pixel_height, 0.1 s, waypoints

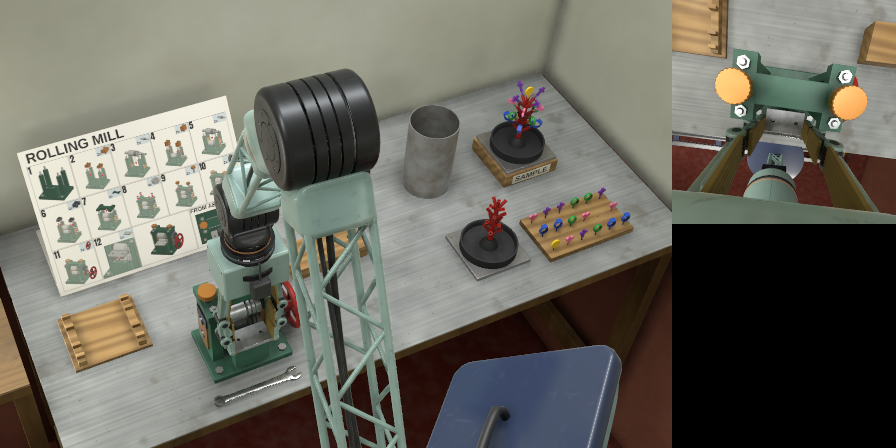R -89 1508 1088, 1 100 -2, 90 0 44, 71. Base. Camera 1611, 3 74 67, 100 -4 0

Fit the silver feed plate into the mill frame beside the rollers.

R250334098500500499490 B500500500
